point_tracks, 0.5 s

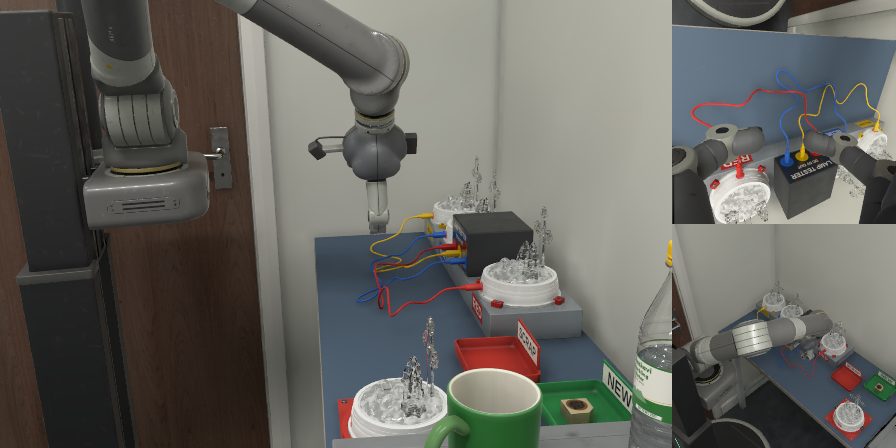R 65 -22 1142, 4 74 68, -4 -67 74, 36, tips 0 -31 158, 30 125 157, 0 29 160, -30 124 157. Camera 1303, -4 -96 -28
0: (373.8, 152.7, 1.061)
1: (375.2, 221.3, 1.122)
2: (372.5, 199.4, 1.163)
3: (0.000, -0.031, 0.158)
4: (0.030, 0.125, 0.157)
5: (0.000, 0.029, 0.160)
6: (-0.030, 0.124, 0.157)

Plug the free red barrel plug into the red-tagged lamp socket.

done
